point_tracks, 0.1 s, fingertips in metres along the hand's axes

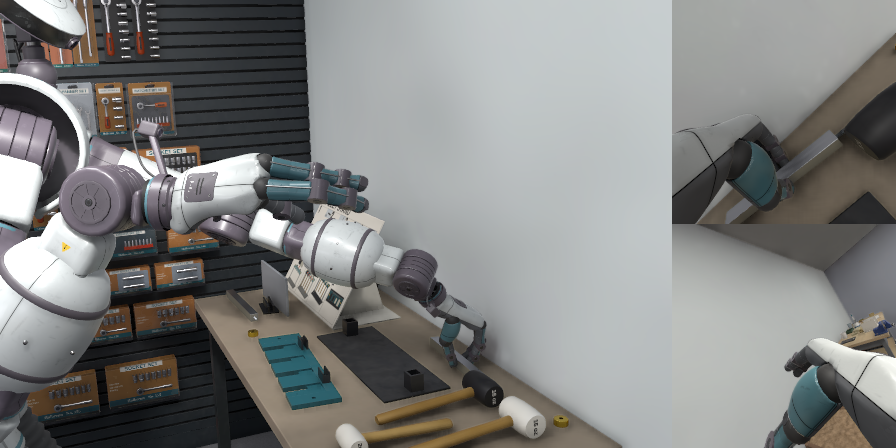R -19 -25 851, 85 20 48, 52 -18 -84, 119, tips 21 -14 152, 30 130 154, 6 130 155. L 287 309 1641, -1 93 38, -96 10 -27, 16, tips 21 -40 152, 29 -76 155, 6 -77 154. Base. Camera 693, -4 -98 -22
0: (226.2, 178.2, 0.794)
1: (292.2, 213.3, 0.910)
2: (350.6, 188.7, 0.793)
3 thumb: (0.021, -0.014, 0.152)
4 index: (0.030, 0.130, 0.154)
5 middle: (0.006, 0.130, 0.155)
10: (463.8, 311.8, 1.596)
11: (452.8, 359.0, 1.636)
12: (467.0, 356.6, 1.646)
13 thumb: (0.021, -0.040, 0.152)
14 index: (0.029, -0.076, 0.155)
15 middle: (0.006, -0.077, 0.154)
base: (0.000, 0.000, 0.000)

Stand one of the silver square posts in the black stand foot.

0: (226.1, 178.2, 0.794)
1: (292.1, 213.3, 0.909)
2: (350.5, 188.7, 0.793)
10: (463.2, 307.1, 1.594)
11: (455.1, 354.0, 1.636)
12: (463.5, 352.6, 1.642)
13 thumb: (0.026, -0.075, 0.137)
14 index: (0.029, -0.051, 0.144)
15 middle: (0.006, -0.065, 0.149)
